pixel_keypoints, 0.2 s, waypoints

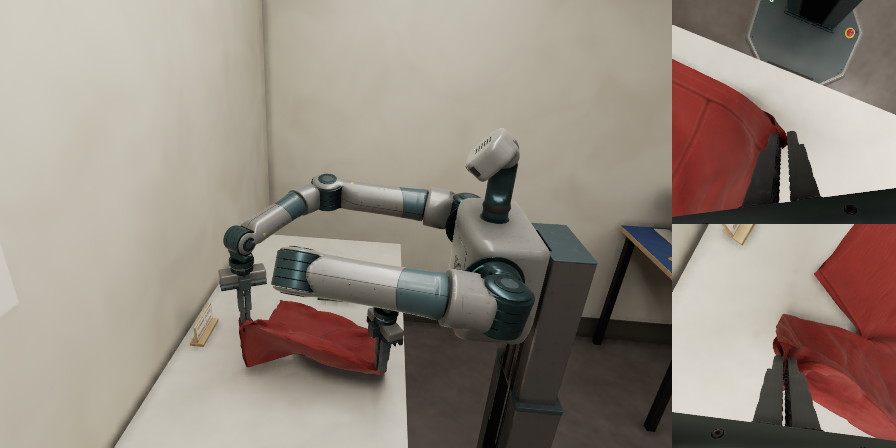R -270 279 1365, -3 91 42, 94 -12 32, 4. L 131 413 1336, -3 91 42, 40 40 -83, 10. Base. Camera 1869, 3 -91 -42

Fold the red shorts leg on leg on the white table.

R409575507408626508413624506 L548655504546707506543700501
